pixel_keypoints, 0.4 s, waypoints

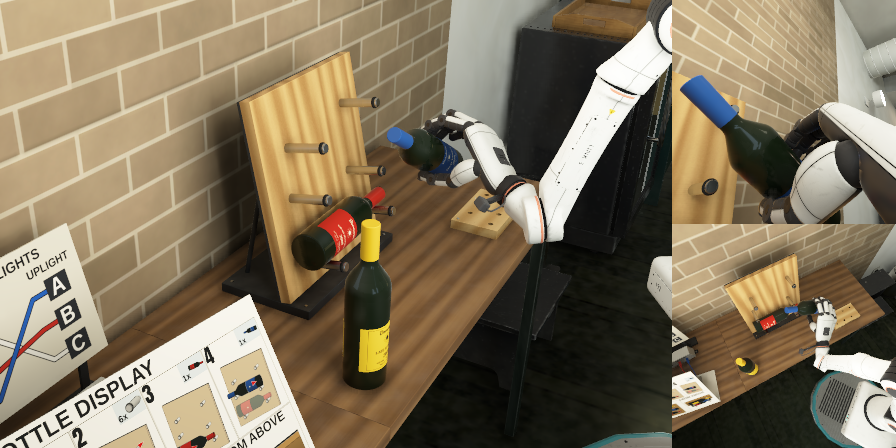R 188 -146 1708, -71 -1 70, 7 -100 6, 68, tips 23 20 177, 30 109 178, 5 109 178, -18 108 173, -39 108 155. Base. Camera 897, 2 -88 -47

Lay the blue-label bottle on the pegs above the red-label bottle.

R627394444578420454576364442t502534494i499485498m501492498r500497500l500500500 B500500500
